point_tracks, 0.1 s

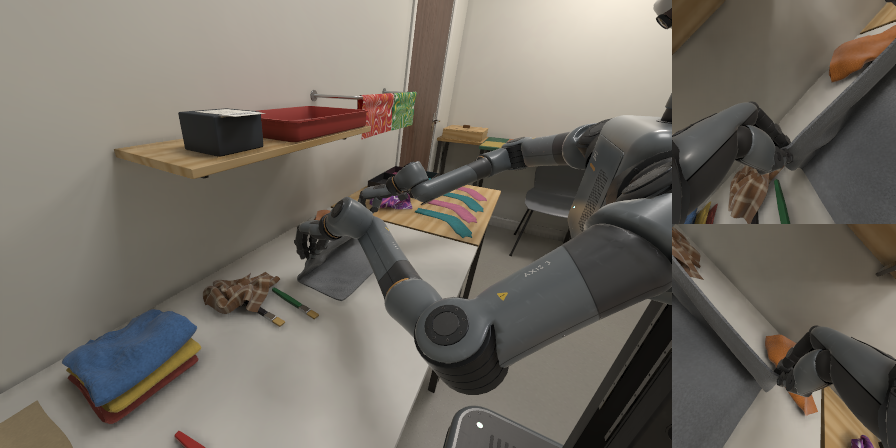R 102 -28 1057, -21 81 55, -91 -36 18, 0, tips 14 43 123, 24 51 125, 6 49 123, -13 47 121. L -67 80 828, -22 81 55, 64 55 -54, 0, tips 16 -40 123, 24 -51 125, 6 -49 125, -13 -48 121. Base. Camera 1317, 2 -90 -43
0: (373.6, 185.2, 0.992)
1: (366.6, 216.1, 1.055)
2: (361.3, 214.1, 1.059)
3: (0.014, 0.043, 0.123)
4: (0.024, 0.051, 0.125)
5: (0.006, 0.049, 0.123)
6: (-0.013, 0.047, 0.121)
10: (319.2, 216.3, 0.763)
11: (312.8, 254.0, 0.823)
12: (308.5, 249.7, 0.834)
13: (0.016, -0.040, 0.123)
14: (0.024, -0.051, 0.125)
15: (0.006, -0.049, 0.125)
16: (-0.013, -0.048, 0.121)
base: (0.000, 0.000, 0.000)

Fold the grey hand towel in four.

0: (380.7, 189.0, 0.980)
1: (371.6, 219.2, 1.047)
2: (366.3, 216.8, 1.050)
3: (0.023, 0.081, 0.100)
4: (0.022, 0.024, 0.111)
5: (0.006, 0.039, 0.117)
6: (-0.013, 0.048, 0.121)
10: (327.0, 221.9, 0.752)
11: (318.1, 258.5, 0.815)
12: (313.9, 253.7, 0.826)
13: (0.023, -0.080, 0.099)
14: (0.022, -0.023, 0.110)
15: (0.006, -0.037, 0.118)
